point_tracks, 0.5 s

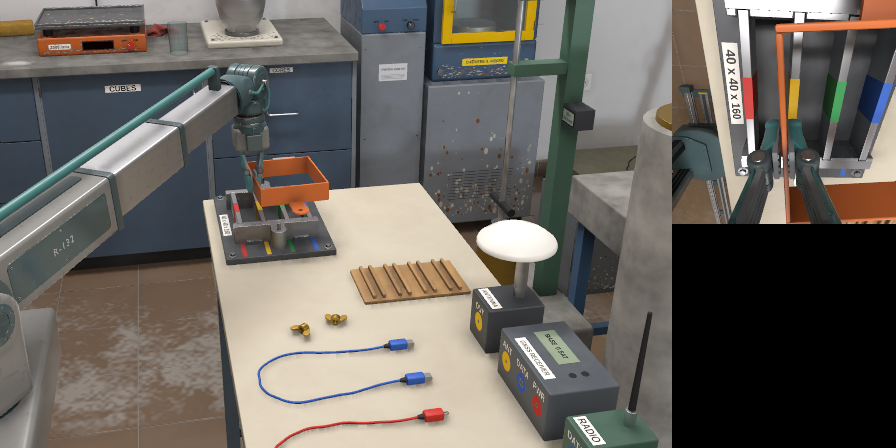R -179 -86 1808, 2 90 43, 96 -14 25, 4. Base. Camera 804, 0 -90 -43
0: (249.1, 130.4, 1.757)
1: (247.1, 183.8, 1.805)
2: (257.8, 182.4, 1.811)
base: (0.000, 0.000, 0.000)

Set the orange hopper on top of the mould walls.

0: (230.4, 133.6, 1.761)
1: (230.7, 186.4, 1.812)
2: (239.9, 185.3, 1.815)
